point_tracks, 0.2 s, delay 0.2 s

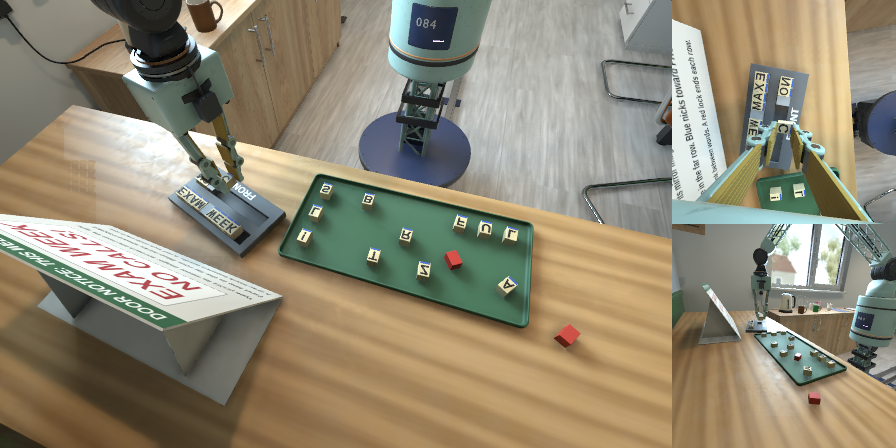R -220 -96 690, 7 55 83, 60 -69 41, 27. Camera 592, -5 -56 -83
0: (202.1, 128.3, 0.591)
1: (217.0, 182.6, 0.681)
2: (233.9, 167.9, 0.700)

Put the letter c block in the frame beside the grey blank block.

0: (191.7, 130.0, 0.603)
1: (208.0, 181.6, 0.695)
2: (221.9, 170.5, 0.710)
